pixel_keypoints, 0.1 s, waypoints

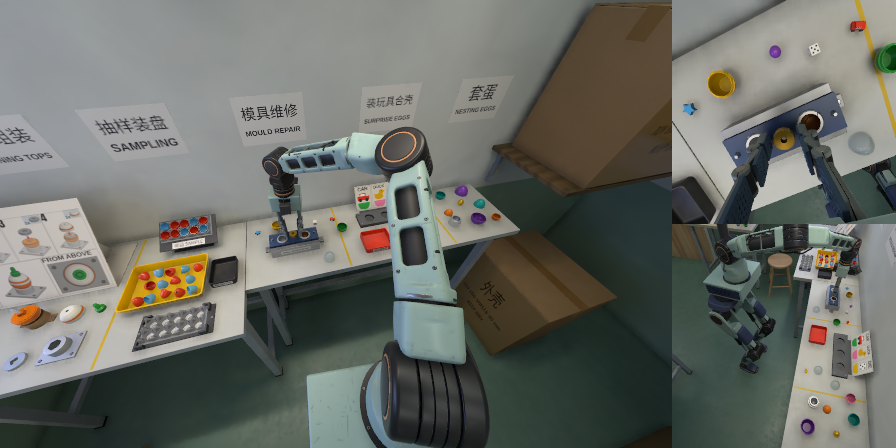R -158 25 827, 0 70 72, 100 -6 6, 39. Base. Head -9 46. Camera 1495, 0 -69 -72

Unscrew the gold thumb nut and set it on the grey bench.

R451471498449505509463511487 B501499500
